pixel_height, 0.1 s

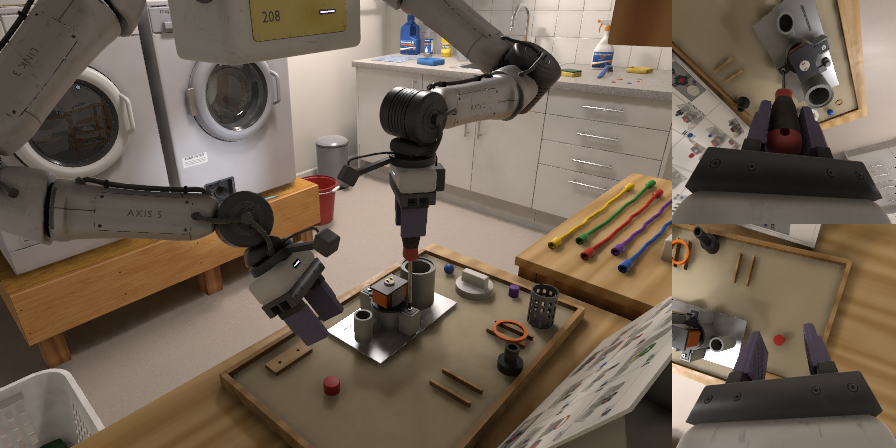R -37 408 543, 56 80 -21, -35 0 -94, 46. L 104 339 698, 0 100 1, -7 -1 100, 32. Base. Camera 570, -2 43 90, 100 4 0

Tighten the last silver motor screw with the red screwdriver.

R320320163 L409224228500504501468 B500500500
